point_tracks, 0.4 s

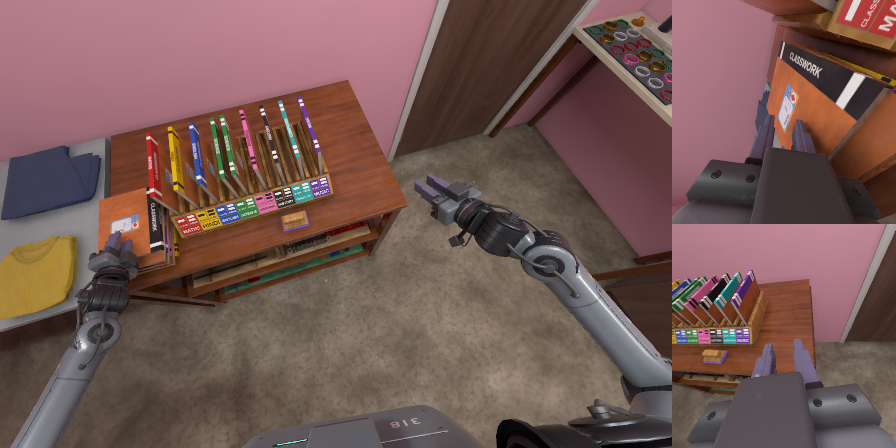R 224 -100 612, -44 -58 69, 87 -46 18, 28. L -622 48 703, -41 -64 65, 20 63 75, 28. Base. Camera 790, 0 -36 -93
0: (462.6, 208.6, 0.529)
1: (416.5, 187.2, 0.608)
2: (431.8, 179.0, 0.616)
10: (112.2, 271.6, 0.625)
11: (126.6, 244.4, 0.721)
12: (112.3, 234.8, 0.685)
base: (0.000, 0.000, 0.000)

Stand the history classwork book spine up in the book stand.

0: (462.7, 208.6, 0.529)
1: (416.6, 187.2, 0.607)
2: (431.9, 179.0, 0.616)
10: (116.2, 271.4, 0.637)
11: (129.1, 244.8, 0.732)
12: (115.9, 235.2, 0.696)
